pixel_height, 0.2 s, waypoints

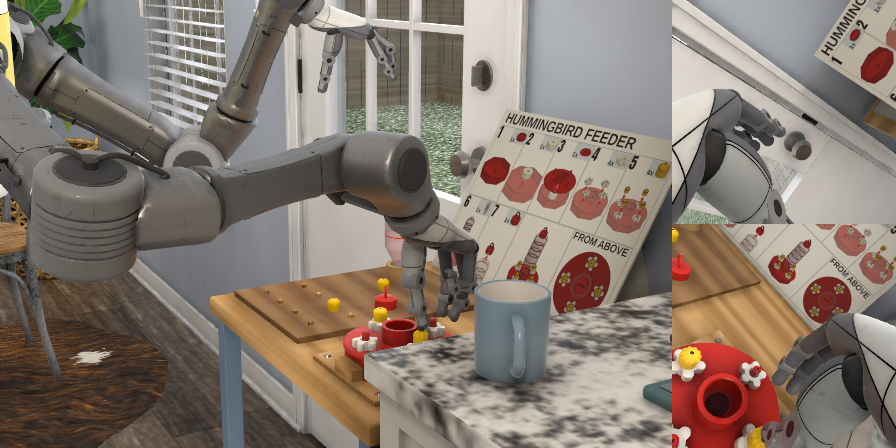R 119 421 1189, 0 100 0, 70 0 72, 36, tips 14 25 134, 25 76 135, 6 77 135, -11 44 71. L 34 196 1781, 12 95 30, -97 18 -18, 104, tips 9 10 133, 25 -112 135, 6 -113 135, -11 -113 131. Base. Camera 508, 0 25 97, 100 1 0

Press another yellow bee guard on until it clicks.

R433318078500500500499t500500500i500500500m500500500r500500500 L355079313 B500500500
